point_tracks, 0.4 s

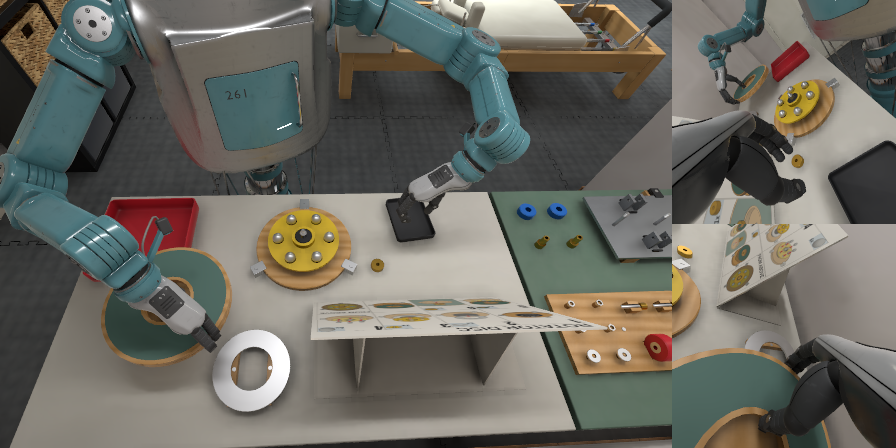R -253 180 619, -12 50 86, 79 57 -23, 64, tips 13 9 125, 19 88 125, 4 88 125. L 177 -26 741, -3 56 83, 95 -24 20, 36, tips 15 -21 124, 23 -73 126, 6 -72 125. Base. Camera 736, 3 -56 -83
0: (176.6, 302.2, 0.517)
1: (179.3, 307.6, 0.629)
2: (211.5, 337.3, 0.610)
3: (0.013, 0.009, 0.125)
4: (0.019, 0.088, 0.125)
5: (0.004, 0.088, 0.125)
10: (431.2, 173.3, 0.641)
11: (428.2, 207.9, 0.746)
12: (404.8, 214.0, 0.735)
13: (0.015, -0.021, 0.124)
14: (0.023, -0.073, 0.126)
15: (0.006, -0.072, 0.125)
base: (0.000, 0.000, 0.000)

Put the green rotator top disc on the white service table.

0: (130.8, 339.8, 0.508)
1: (143.8, 340.6, 0.619)
2: (169.7, 366.4, 0.604)
3: (0.019, 0.068, 0.101)
4: (0.020, 0.045, 0.114)
5: (0.005, 0.064, 0.120)
